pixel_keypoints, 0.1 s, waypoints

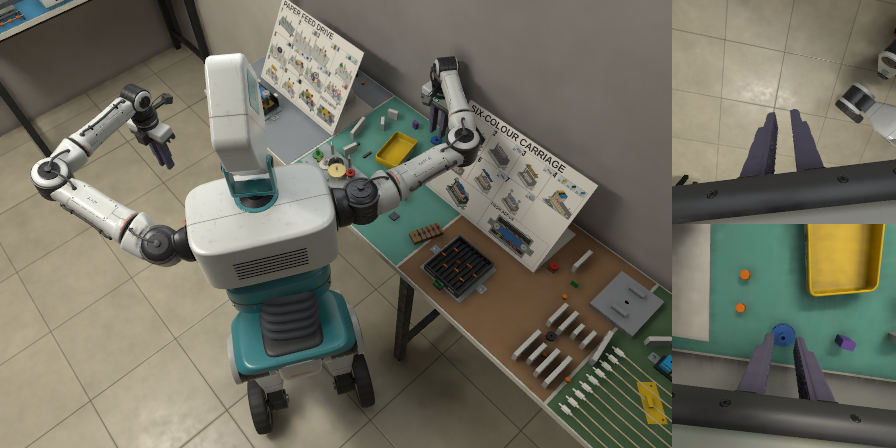R 332 -305 1774, 6 56 82, -66 -60 46, 27. L -514 -186 1638, 6 57 82, 86 39 -33, 19. Base. Camera 2150, -6 -57 -82

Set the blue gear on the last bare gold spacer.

R603326506605371506594360506 L318366500336411500326404500 B500500500
